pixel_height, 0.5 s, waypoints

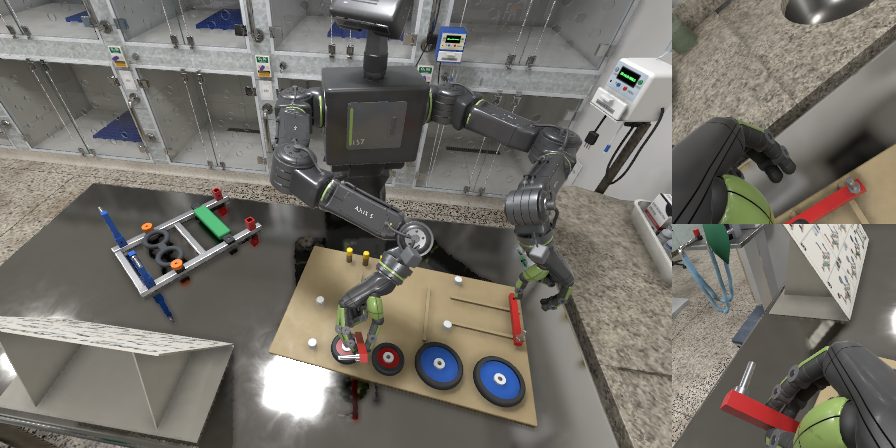R 50 601 306, 1 70 -72, -99 8 7, 8, tips 13 34 124, 24 56 125, 6 58 125, -10 43 56, -22 42 51. L 426 614 420, -14 99 -9, -94 -11 31, 40, tips 15 -19 124, 23 -74 125, 7 -74 125, -10 -40 66, -21 -39 59. Base. Camera 725, 1 69 73, 100 -1 0

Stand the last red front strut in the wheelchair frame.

R359345123500500500492t506527489i497487494m499487493r500499500l501500500 L526312081511494485499t500499500m500500499r500500500l500500499 B500500500
